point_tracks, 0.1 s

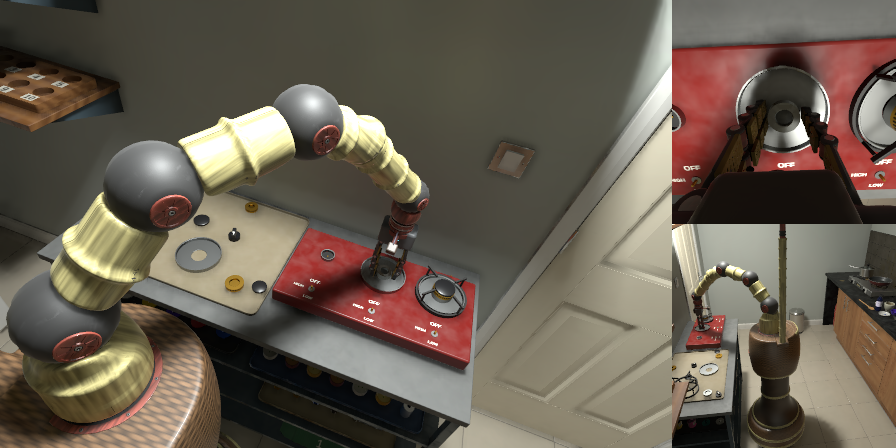R 141 131 1101, -14 72 68, 94 32 -14, 49. Base. Camera 912, 14 -72 -68
0: (394.3, 239.7, 1.019)
1: (372.6, 264.6, 1.106)
2: (395.5, 272.6, 1.096)
base: (0.000, 0.000, 0.000)

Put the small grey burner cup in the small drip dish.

0: (394.2, 239.7, 1.019)
1: (371.6, 264.2, 1.106)
2: (396.6, 272.9, 1.096)
